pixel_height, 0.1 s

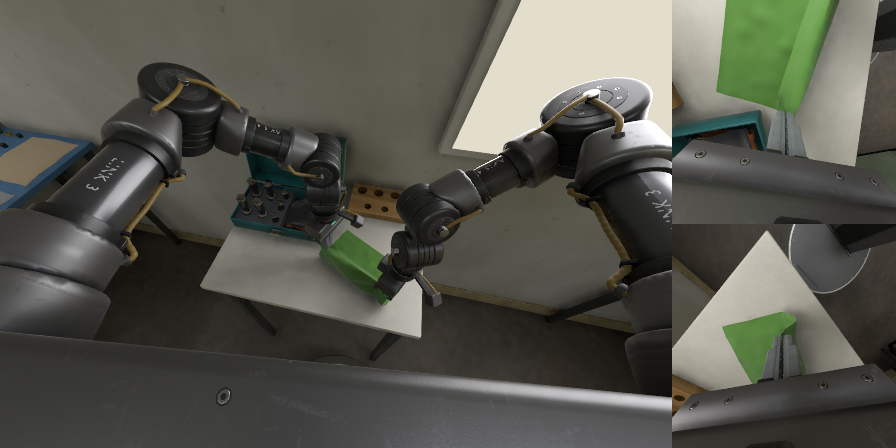R 130 602 223, -8 100 0, -66 -6 -75, 2. L -25 603 357, 1 100 -7, -57 -6 -82, 1. Base. Head 5 55. Camera 692, 0 82 57, 100 0 0

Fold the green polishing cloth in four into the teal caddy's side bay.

R390283087496500503501 L330239086497500504501 B500500500 E500500
